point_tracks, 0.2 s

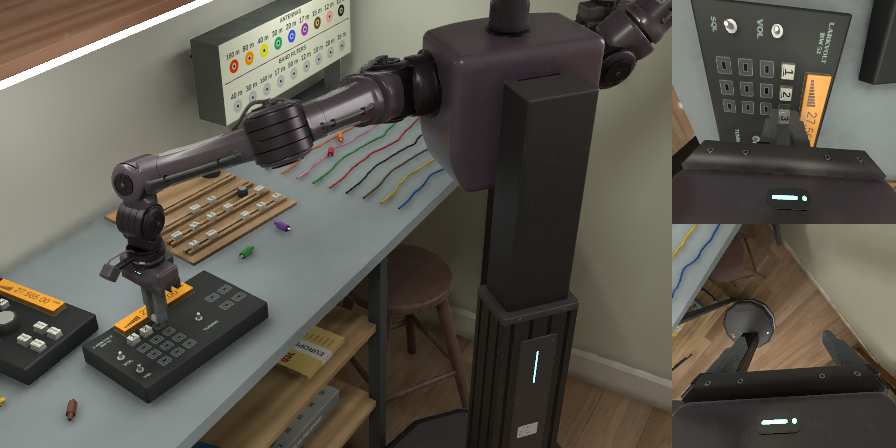R 603 -393 1929, 3 85 53, 95 -19 25, 110. L -336 167 1567, 2 85 53, -77 -32 55, 15. Base. Camera 1038, -3 -85 -53
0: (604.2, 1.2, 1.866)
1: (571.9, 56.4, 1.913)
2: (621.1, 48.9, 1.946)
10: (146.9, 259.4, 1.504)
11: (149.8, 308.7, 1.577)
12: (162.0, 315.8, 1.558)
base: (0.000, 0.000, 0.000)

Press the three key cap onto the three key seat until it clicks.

0: (604.2, 1.1, 1.866)
1: (571.9, 56.4, 1.913)
2: (621.0, 48.9, 1.945)
10: (147.4, 262.6, 1.508)
11: (152.9, 313.1, 1.577)
12: (159.9, 317.2, 1.566)
